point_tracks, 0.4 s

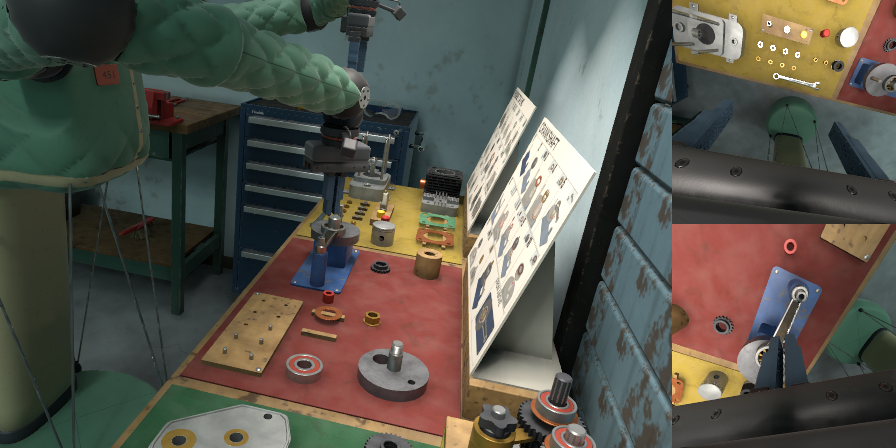R -9 -31 1048, -11 93 34, -91 5 -42, 5. L 47 -367 1331, -11 93 35, -19 32 -93, 110. Base. Camera 475, 11 -93 -35
0: (337.4, 142.6, 1.007)
1: (336.2, 205.9, 1.053)
2: (324.1, 206.3, 1.043)
10: (361.3, 13.5, 1.289)
11: (350.3, 69.4, 1.271)
12: (359.3, 65.7, 1.391)
base: (0.000, 0.000, 0.000)

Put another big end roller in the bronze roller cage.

0: (347.3, 139.2, 1.042)
1: (345.1, 200.5, 1.088)
2: (335.4, 200.9, 1.079)
10: (361.2, 13.4, 1.290)
11: (350.2, 69.3, 1.271)
12: (359.2, 65.6, 1.392)
